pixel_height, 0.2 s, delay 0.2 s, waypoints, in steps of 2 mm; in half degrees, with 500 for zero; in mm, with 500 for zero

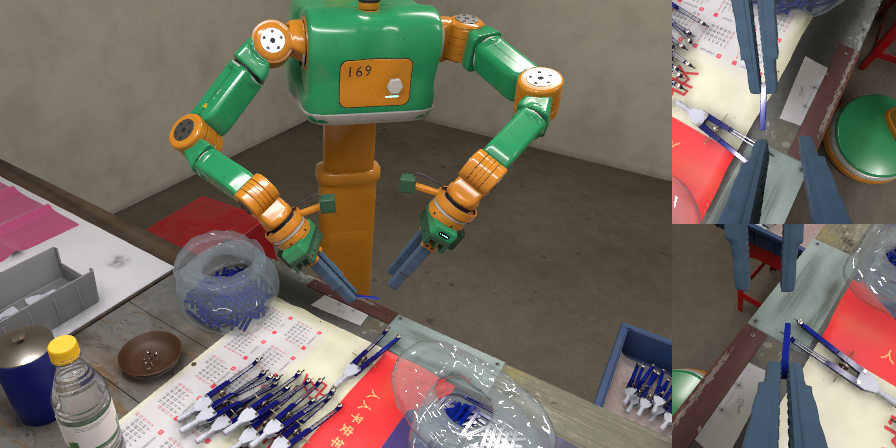R 29 580 704, 64 76 -9, -14 0 -99, 5. L 108 550 715, -50 87 4, 7 0 100, 25. Camera 1412, 1 53 85, 100 -1 0

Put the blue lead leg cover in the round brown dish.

R290302428500534500499 L407247454500500500500
